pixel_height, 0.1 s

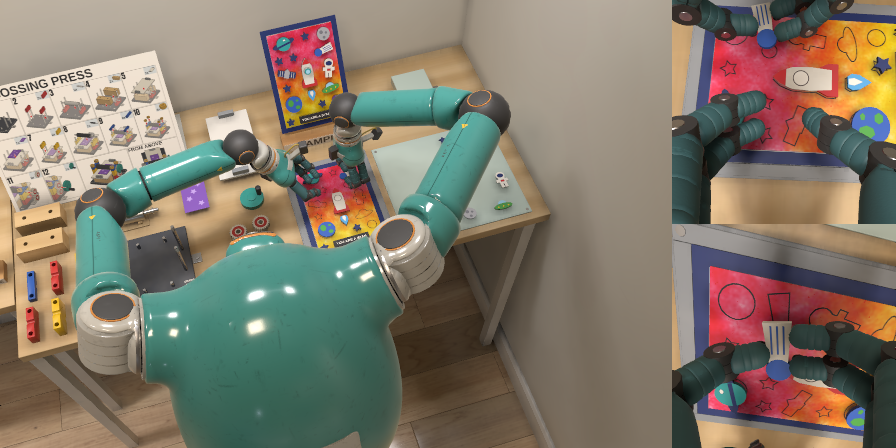R -28 1344 959, 0 100 0, 51 0 -86, 12, tips 0 -18 129, 12 11 131, -12 11 130. L -111 1312 918, 56 81 16, 27 1 -96, 26, tips 0 22 145, 12 -21 146, -12 -22 147. Base. Camera 1381, -4 85 53, 100 4 0

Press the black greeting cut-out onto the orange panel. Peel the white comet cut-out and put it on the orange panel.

R347176034500499500488t500503498i500498499m500497499 L311182069500500500501t500500500i500499500m500499500 B500500500
